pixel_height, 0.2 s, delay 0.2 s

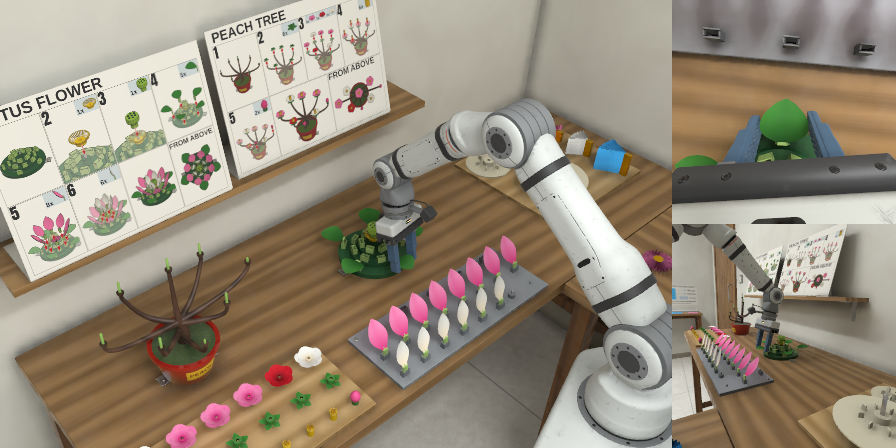R 158 1149 1287, 14 98 -17, -64 -4 -77, 50. Camera 1188, 0 63 78, 100 -1 0

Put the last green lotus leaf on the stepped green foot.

R403260037500500500510
